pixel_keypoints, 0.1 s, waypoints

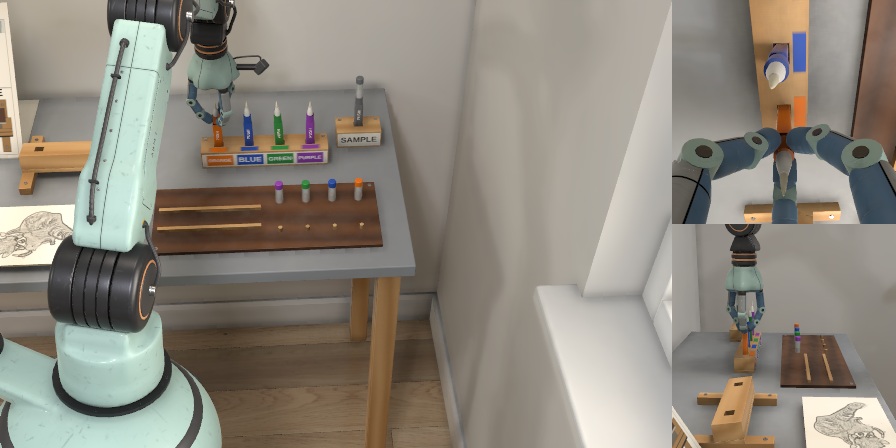R -228 -206 1781, -2 71 70, -48 61 -63, 9, tips 0 -11 146, 10 5 146, -12 8 146. Base. Camera 2015, 1 -71 -70

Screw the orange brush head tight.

R377261501386338497376341504t500510495i487494493m513491492 B500500500
